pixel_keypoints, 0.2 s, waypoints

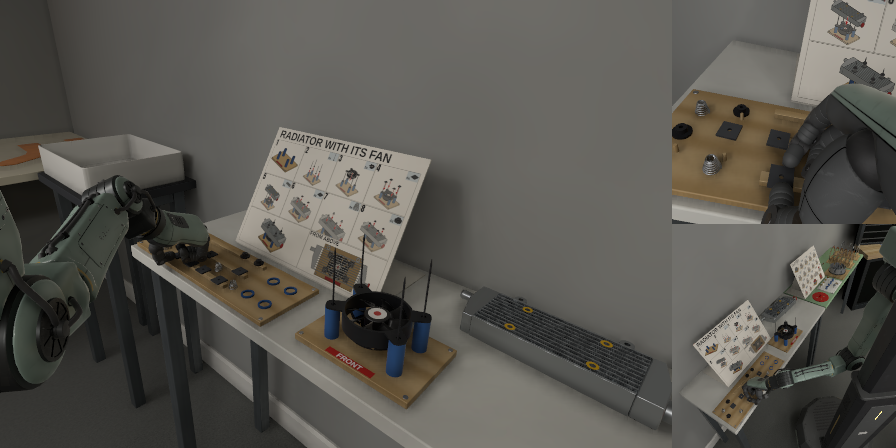R -342 74 922, -28 68 68, 78 -26 57, 8, tips 22 37 129, 23 76 131, 8 52 90, -13 48 80. Base. Camera 445, 4 -92 -39

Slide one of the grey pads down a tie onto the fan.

R346493500340550502350547498t500498499i500498499m500500499r500500499 B500500500
